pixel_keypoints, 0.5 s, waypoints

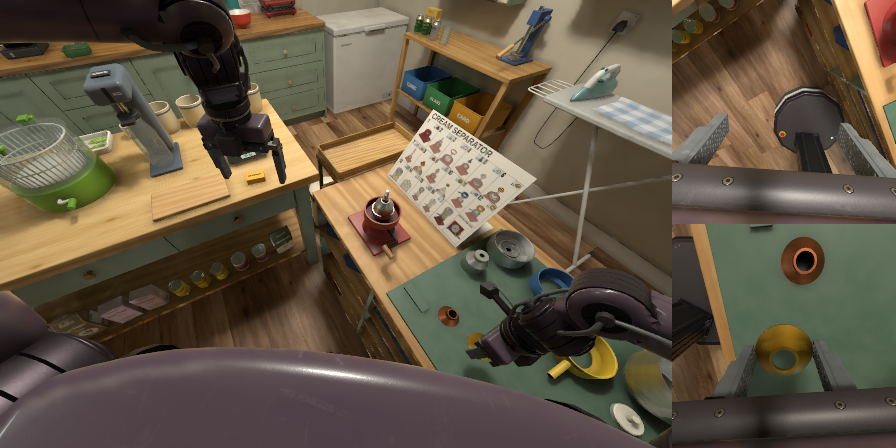R 335 277 511, 0 59 81, 88 -38 28, 57. L -171 -104 467, 0 59 81, 99 10 -7, 110. Base. Camera 691, 0 -59 -81

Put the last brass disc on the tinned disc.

R621526630590571611610554602 L395342500448428500388421500 B500500500
